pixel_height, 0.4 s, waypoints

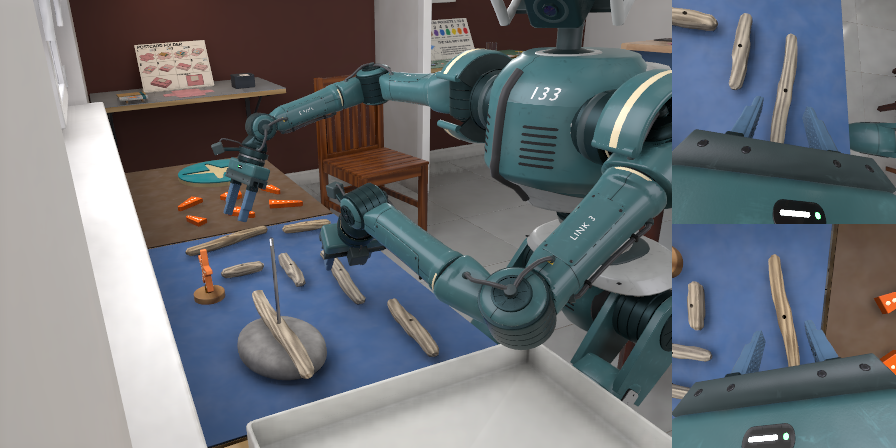R -255 466 1271, -33 90 -27, -63 0 78, 56. L -4 476 1007, -16 75 64, 97 -1 26, 56. Base. Camera 538, -2 37 93, 100 5 0

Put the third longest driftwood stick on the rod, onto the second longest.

L341272018500498500500 B500500500
